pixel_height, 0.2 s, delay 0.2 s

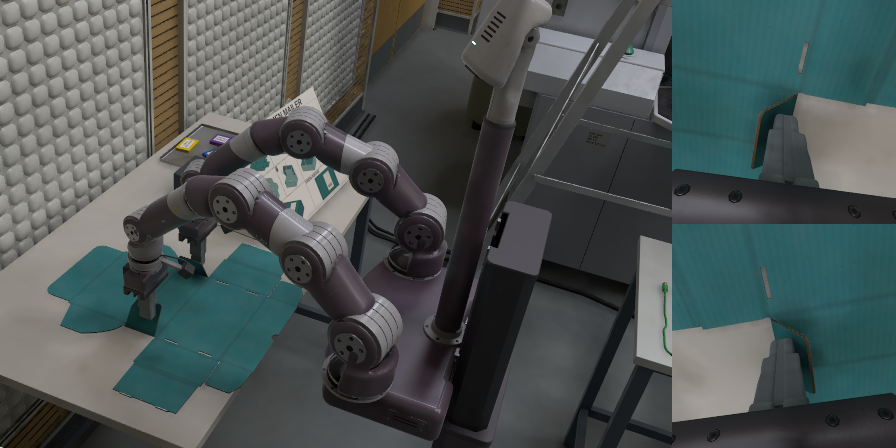R -207 1069 1400, 0 100 0, -35 0 -94, 0. L -284 1070 1202, 0 100 -1, -34 -1 -94, 0. Base. Camera 1125, 6 55 83, 99 -11 0

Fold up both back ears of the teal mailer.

R191274024500500500500 L153315024500500500500 B500500500
